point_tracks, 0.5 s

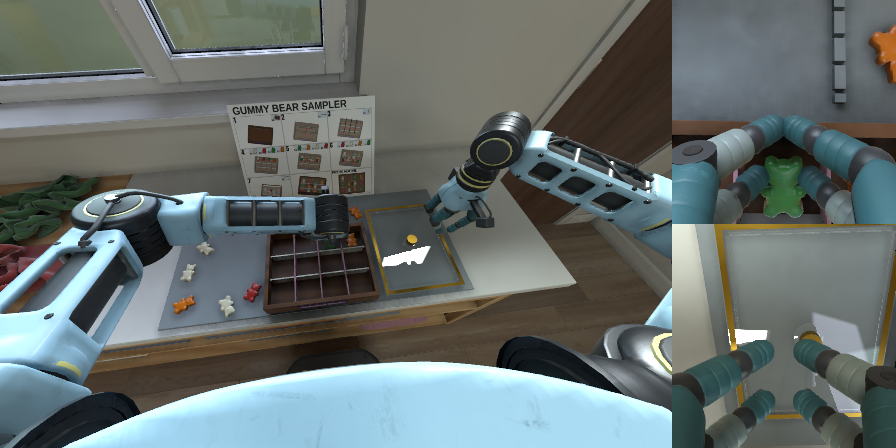R 252 -5 528, 0 56 83, -99 9 -6, 11, tips 19 -13 131, 19 14 131, -19 14 131, -19 -14 131. L -22 18 630, -6 15 99, 99 -11 8, 0, tips 18 6 131, 19 -7 131, -19 -17 131, -19 17 131. Base. Camera 593, 0 -56 -83
0: (466.9, 185.5, 0.429)
1: (448.3, 220.4, 0.529)
2: (435.7, 221.6, 0.527)
3: (0.019, -0.013, 0.131)
4: (0.019, 0.014, 0.131)
5: (-0.019, 0.014, 0.131)
6: (-0.019, -0.014, 0.131)
10: (328.4, 222.8, 0.511)
11: (330.7, 228.9, 0.630)
12: (323.6, 229.7, 0.629)
13: (0.018, 0.006, 0.131)
14: (0.019, -0.007, 0.131)
15: (-0.019, -0.017, 0.131)
16: (-0.019, 0.017, 0.131)
base: (0.000, 0.000, 0.000)

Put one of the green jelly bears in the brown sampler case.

0: (466.8, 185.5, 0.429)
1: (448.3, 220.4, 0.529)
2: (435.6, 221.6, 0.527)
4: (0.019, 0.013, 0.131)
5: (-0.019, 0.013, 0.131)
6: (-0.019, -0.013, 0.131)
10: (328.3, 224.3, 0.516)
11: (335.8, 229.4, 0.637)
12: (318.5, 231.4, 0.633)
13: (0.018, 0.023, 0.132)
14: (0.019, -0.024, 0.132)
15: (-0.019, -0.020, 0.131)
16: (-0.019, 0.021, 0.131)
